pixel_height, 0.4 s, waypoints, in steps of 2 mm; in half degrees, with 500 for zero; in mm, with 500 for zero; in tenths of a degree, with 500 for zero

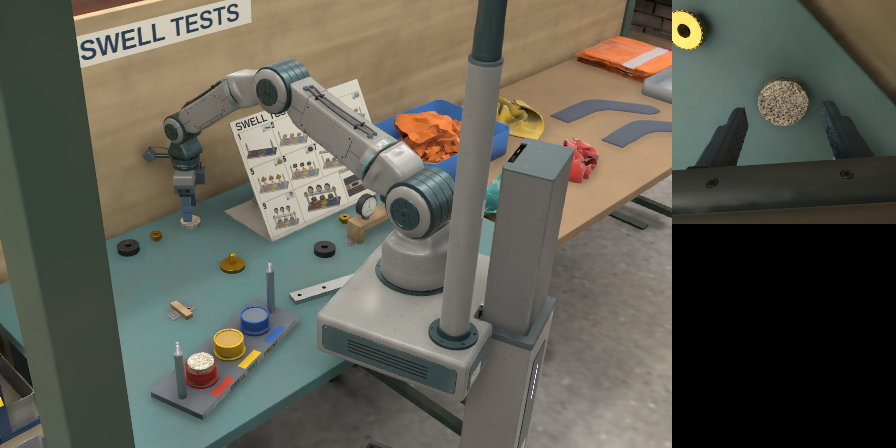R -338 1083 1811, 0 100 0, -1 0 100, 65. Base. Camera 1967, 1 53 85, 100 -2 0

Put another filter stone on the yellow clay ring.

R189217428 B500500500
